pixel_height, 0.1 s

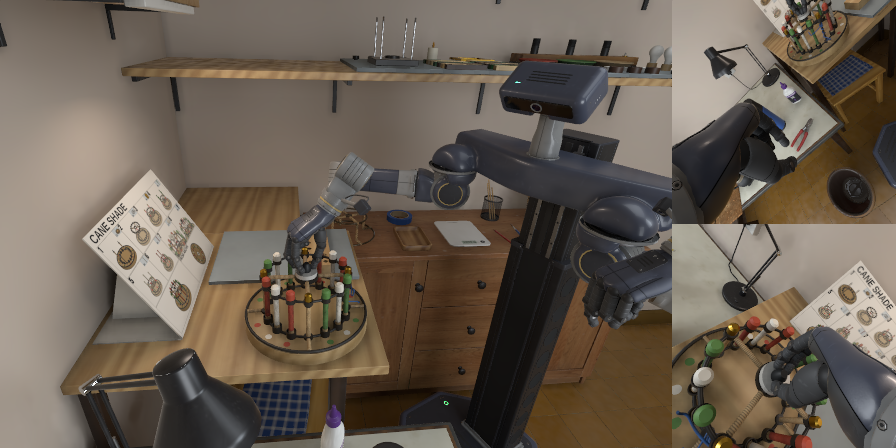R -53 482 763, -2 100 0, -91 -2 -40, 15, tips 15 31 124, 24 60 126, 6 61 126, -10 43 56, -22 42 51. L 447 408 503, 0 100 1, 100 0 -6, 7, tips 15 -31 125, 15 -62 125, 6 -44 74, -10 -41 66, -21 -39 59. Base. Camera 639, 1 44 90, 100 -3 0

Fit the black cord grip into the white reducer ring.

R305264156500500500502t500498500i500502500m500502500r499500501l501499500 L604319231500500500499t500500500i499500500m500500500r500500500l500500500 B500500500
